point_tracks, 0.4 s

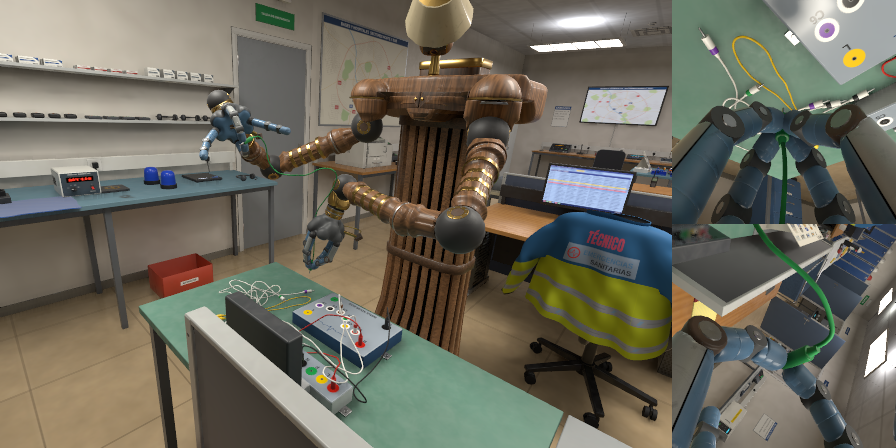R -259 -227 982, 46 63 -63, -3 -70 -72, 4, tips 0 -10 162, 129 0 171, -1 13 163, -115 0 177. L -80 133 1170, -39 88 27, 69 47 -55, 5, tips 0 11 177, 12 0 179, 1 -14 178, -13 1 178. Base. Camera 661, 5 -95 -30
0: (232.0, 123.8, 1.057)
1: (244.4, 146.4, 0.991)
2: (242.6, 139.3, 0.974)
3: (0.000, -0.010, 0.162)
4: (0.129, 0.000, 0.171)
5: (-0.001, 0.013, 0.163)
6: (-0.115, 0.000, 0.177)
10: (324.8, 231.1, 1.138)
11: (313.8, 264.4, 1.163)
12: (308.8, 260.4, 1.177)
13: (0.000, 0.011, 0.177)
14: (0.012, 0.000, 0.179)
15: (0.001, -0.014, 0.178)
16: (-0.013, 0.001, 0.178)
base: (0.000, 0.000, 0.000)

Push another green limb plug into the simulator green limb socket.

0: (239.2, 153.5, 1.061)
1: (251.9, 177.7, 0.993)
2: (250.5, 172.2, 0.978)
3: (0.001, 0.005, 0.149)
5: (-0.002, -0.011, 0.143)
10: (342.9, 241.4, 1.132)
11: (335.3, 274.4, 1.166)
12: (331.6, 271.3, 1.179)
13: (0.000, -0.011, 0.162)
14: (-0.023, 0.000, 0.152)
15: (0.000, 0.020, 0.153)
16: (0.021, -0.003, 0.154)
